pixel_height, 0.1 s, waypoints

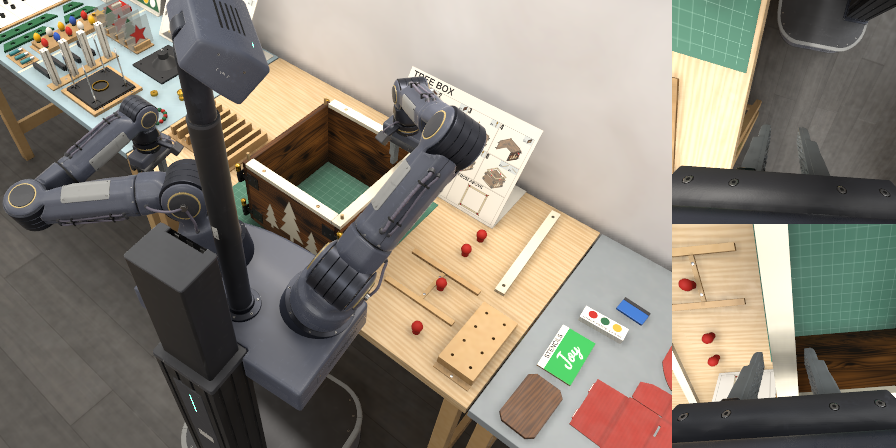R 178 1074 1103, 2 100 2, -76 0 65, 46. L -452 1150 1114, 0 100 0, -49 0 -87, 30. Base. Camera 1313, 1 77 64, 100 -1 0

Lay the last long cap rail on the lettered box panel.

R403154269499500500500 L159179163499500499500 B500500501
